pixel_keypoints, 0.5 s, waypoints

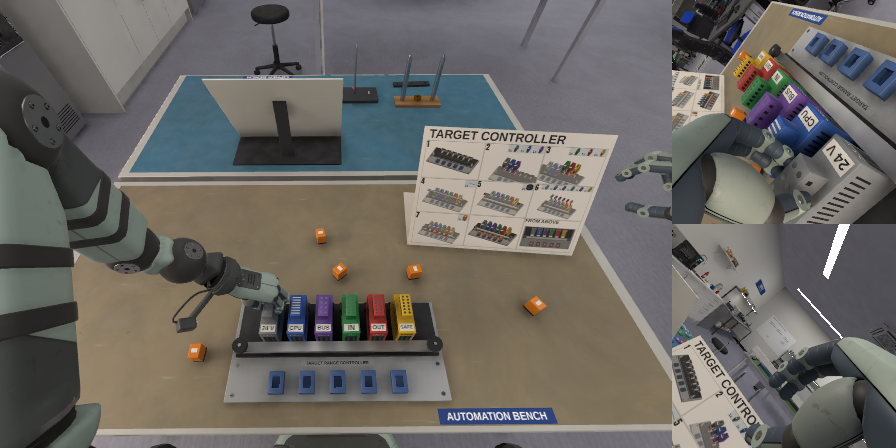R 420 -47 427, -22 -2 97, -26 -96 -8, 32, tips 13 17 105, 20 61 105, 5 62 105, -8 34 55. L -132 166 598, 5 61 79, -100 7 1, 13, tips 10 -26 103, 18 -51 104, 4 -52 103, -8 -36 48. Base. Head 0 53. Camera 1494, 0 -61 -79

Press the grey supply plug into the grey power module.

R893432507795476506788419505t500500500i499501501m499500500r500500500 L418581506428624503438622504t509457472i498522490m500519491r500499499 B500500500
